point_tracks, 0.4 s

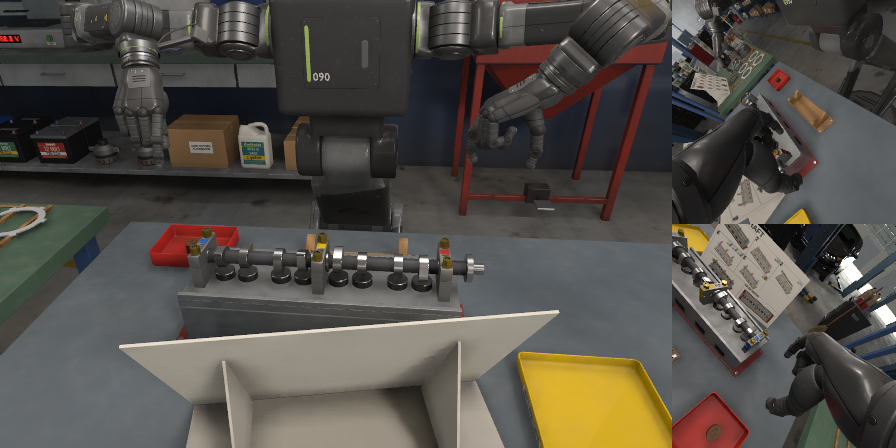R -297 -125 826, 2 87 50, 19 49 -85, 47, tips 15 4 124, 15 90 124, 7 43 74, -10 41 66, -22 39 59. L 259 -103 760, 2 86 50, 95 14 -29, 47, tips 15 -4 123, 15 -89 124, 6 -44 74, -10 -40 66, -21 -39 59. Base. Camera 582, -2 -86 -50
0: (145.7, 78.9, 0.766)
1: (163.3, 143.3, 0.855)
2: (158.9, 157.4, 0.798)
3: (0.015, 0.004, 0.124)
4: (0.015, 0.090, 0.124)
5: (0.007, 0.043, 0.074)
6: (-0.010, 0.041, 0.066)
7: (-0.022, 0.039, 0.059)
10: (512.2, 80.4, 0.700)
11: (522.7, 159.9, 0.750)
12: (478.0, 155.5, 0.770)
13: (0.015, -0.004, 0.123)
14: (0.015, -0.089, 0.124)
15: (0.006, -0.044, 0.074)
16: (-0.010, -0.040, 0.066)
17: (-0.021, -0.039, 0.059)
base: (0.000, 0.000, 0.000)

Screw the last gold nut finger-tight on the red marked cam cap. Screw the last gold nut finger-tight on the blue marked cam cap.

done
